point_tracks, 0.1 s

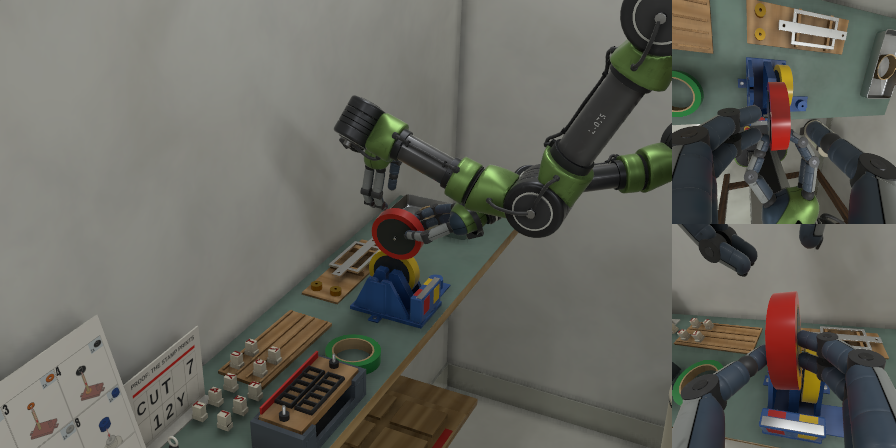R 156 11 1907, -86 22 46, 32 -48 82, 21, tips 0 -19 144, 12 19 147, -12 19 146. L 97 -62 1886, 9 73 68, 48 -63 61, 42, tips 0 30 145, 12 -29 147, -12 -29 146. Base. Camera 1074, -2 -89 -45
0: (468.6, 215.0, 1.851)
1: (410.6, 233.6, 1.890)
2: (415.7, 223.7, 1.924)
3: (0.000, -0.019, 0.144)
4: (0.012, 0.019, 0.147)
5: (-0.012, 0.019, 0.146)
10: (380.7, 144.0, 1.805)
11: (391.1, 182.4, 1.905)
12: (377.0, 201.4, 1.867)
13: (0.000, 0.030, 0.145)
14: (0.012, -0.029, 0.147)
15: (-0.012, -0.029, 0.146)
base: (0.000, 0.000, 0.000)

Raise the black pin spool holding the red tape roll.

0: (454.6, 214.8, 1.855)
1: (397.4, 230.9, 1.897)
2: (401.3, 225.8, 1.920)
3: (0.000, -0.005, 0.139)
4: (0.012, 0.008, 0.143)
5: (-0.012, 0.008, 0.143)
10: (380.6, 144.1, 1.805)
11: (391.1, 182.4, 1.905)
12: (377.0, 201.4, 1.867)
